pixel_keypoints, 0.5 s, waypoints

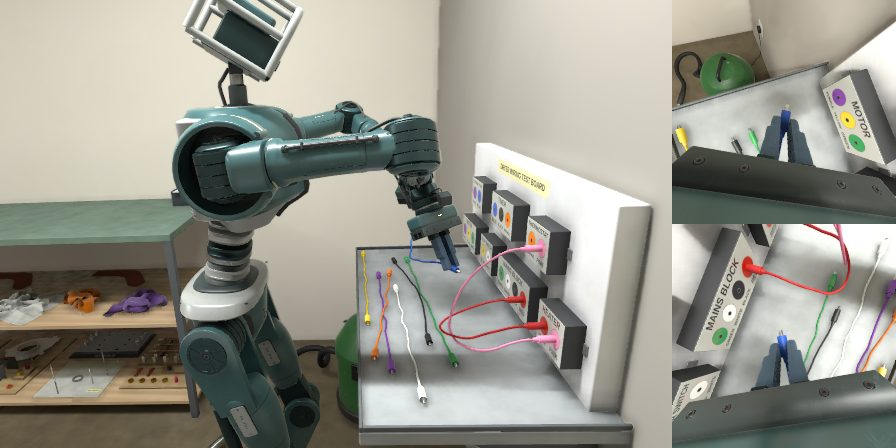R 251 87 979, 34 93 -11, -85 25 -47, 11. L 265 -18 1313, 37 70 61, 82 7 -57, 11. Base. Camera 507, -4 -96 -29

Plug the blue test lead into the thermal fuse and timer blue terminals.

R580425488608490521606495520 L570403461594456434589456435 B500500500
